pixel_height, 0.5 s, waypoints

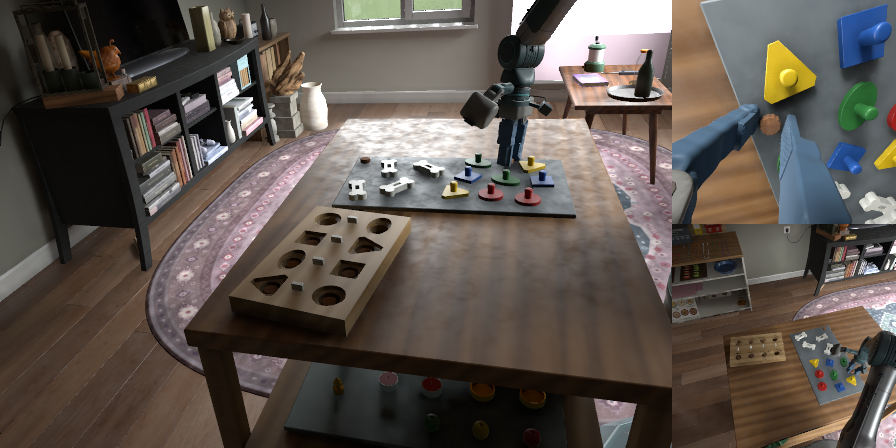R 366 506 1201, -10 99 -10, -68 -14 -72, 31. Base. Camera 529, -4 47 88, 100 8 0

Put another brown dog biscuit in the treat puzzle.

R504159023500500501489 B500500500
